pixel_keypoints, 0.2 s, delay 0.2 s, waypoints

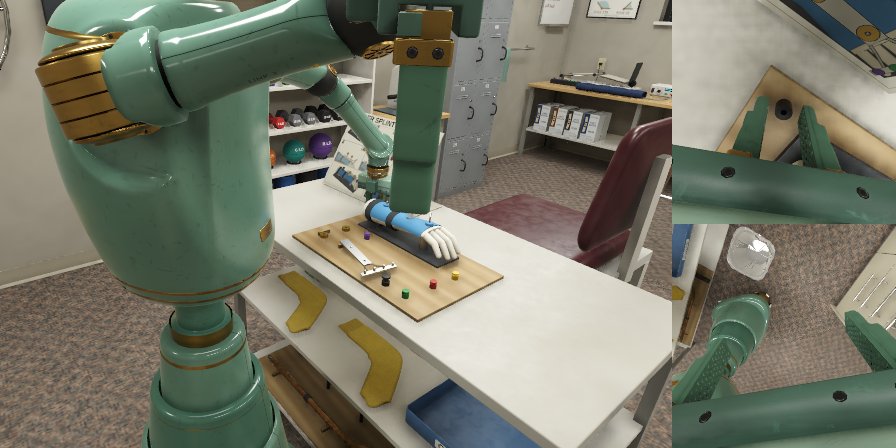R 50 -43 294, -3 91 42, -18 41 -89, 110. L 124 -43 1499, -4 90 43, 86 25 -45, 30. Base. Camera 620, 3 -91 -42

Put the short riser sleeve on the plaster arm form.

R600105500579363500572454501 L540426500541480503533478497 B500500499
